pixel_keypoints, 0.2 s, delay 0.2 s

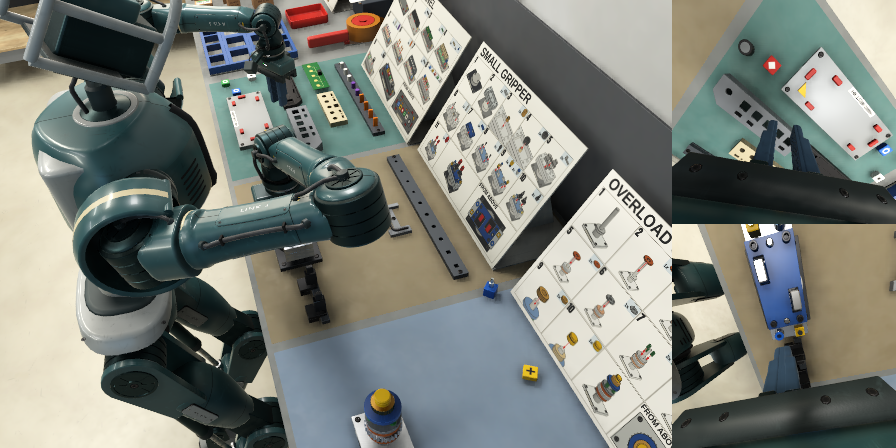R -87 18 1181, 7 72 69, 96 -23 15, 0. L -144 -316 1541, 7 72 69, -72 -44 53, 20. Base. Camera 938, -7 -72 -69

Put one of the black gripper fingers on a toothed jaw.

R464490454456565455485555459 L435248500437308500448316500 B500500500
